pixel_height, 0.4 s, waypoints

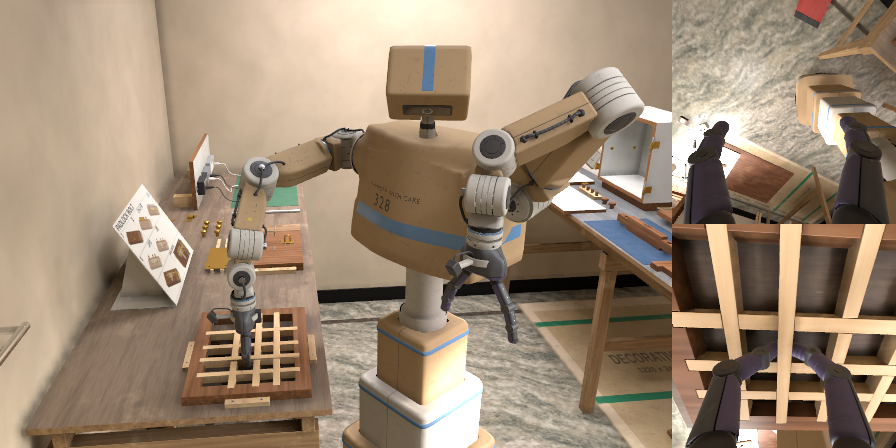R -228 824 1263, 0 100 1, -9 -1 100, 9, tips 0 -12 145, 0 13 146. L 250 540 947, 0 100 0, -64 0 77, 126, tips 0 75 146, 0 -74 147. Base. Camera 849, 0 35 94, 100 1 0

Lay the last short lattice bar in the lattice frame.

R247359021502500500491t500530482i500456468 L477318309500500500500 B500500500
